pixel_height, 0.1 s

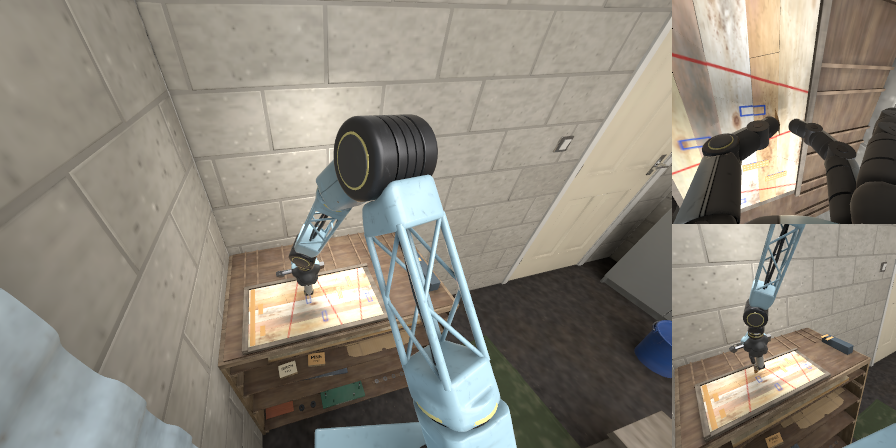R -117 790 645, -8 94 33, -23 -34 91, 12, tips 0 -19 176, 30 123 159, 0 17 178, -30 125 157. Base. Camera 885, 0 61 79, 100 0 0

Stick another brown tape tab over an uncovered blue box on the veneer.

R305282092500500500501t500499499i500502498m500500500r500500500 B500500500
